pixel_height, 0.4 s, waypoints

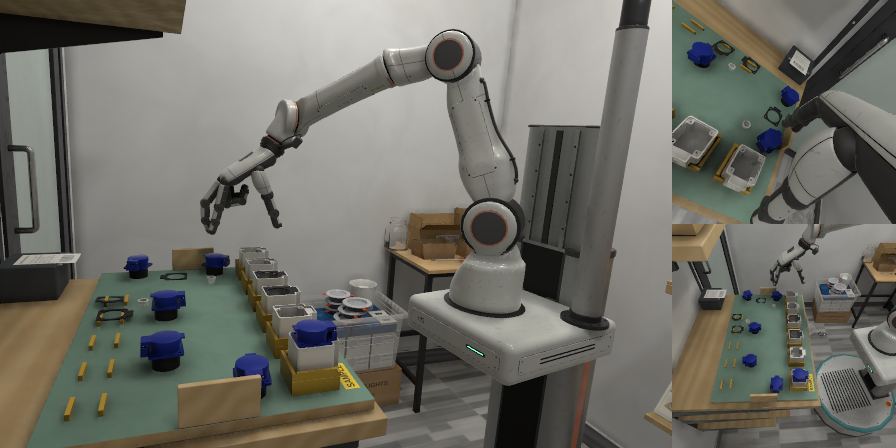R -217 238 1140, 5 100 1, -95 6 -30, 136, tips 22 -16 175, 34 144 178, 9 149 178, -14 57 93, -30 56 84. Base. Camera 380, 1 19 98, 100 -5 0

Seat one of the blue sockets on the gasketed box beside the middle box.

R232220149500506501485t500515502i500493500m500490500r500500500l500500500
